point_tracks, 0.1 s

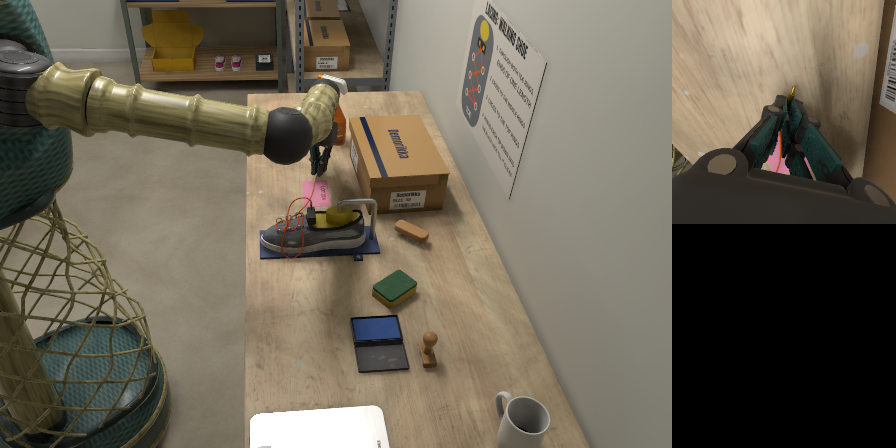R -50 -169 1785, -8 83 55, 92 27 -28, 6. Base. Camera 1032, 4 -77 -63
0: (321.0, 129.9, 1.719)
1: (314.3, 165.5, 1.788)
2: (322.2, 167.7, 1.781)
base: (0.000, 0.000, 0.000)

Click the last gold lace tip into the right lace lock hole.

0: (321.1, 127.2, 1.713)
1: (315.2, 163.3, 1.781)
2: (321.4, 165.0, 1.776)
